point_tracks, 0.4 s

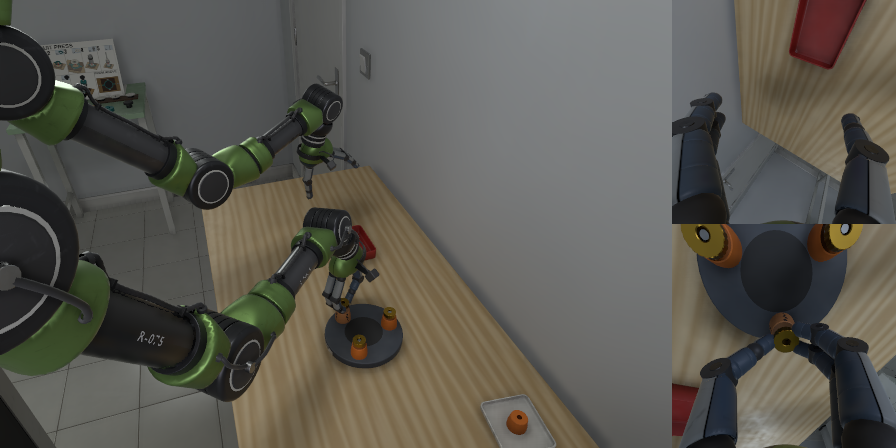R 17 175 1041, -5 87 50, -65 35 -68, 16, tips 0 -17 144, 12 17 145, -12 15 146. L -13 -125 1250, 34 51 79, -80 60 -4, 126, tips 0 75 145, 12 -74 147, -12 -74 147. Base. Camera 817, -2 -81 -58
0: (346.3, 256.3, 0.981)
1: (347.7, 296.7, 1.053)
2: (337.6, 304.1, 1.028)
3: (0.000, -0.017, 0.144)
4: (0.012, 0.017, 0.145)
5: (-0.012, 0.015, 0.146)
10: (313.5, 148.9, 1.155)
11: (308.5, 193.0, 1.247)
12: (351.6, 161.0, 1.253)
13: (0.000, 0.075, 0.145)
14: (0.012, -0.074, 0.147)
15: (-0.012, -0.074, 0.147)
base: (0.000, 0.000, 0.000)

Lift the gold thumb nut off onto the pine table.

0: (340.0, 249.1, 0.963)
1: (340.4, 291.8, 1.031)
2: (334.1, 296.4, 1.016)
3: (0.000, -0.004, 0.140)
4: (0.012, 0.008, 0.143)
5: (-0.012, 0.005, 0.142)
10: (313.6, 148.9, 1.155)
11: (308.6, 193.0, 1.247)
12: (351.7, 161.0, 1.253)
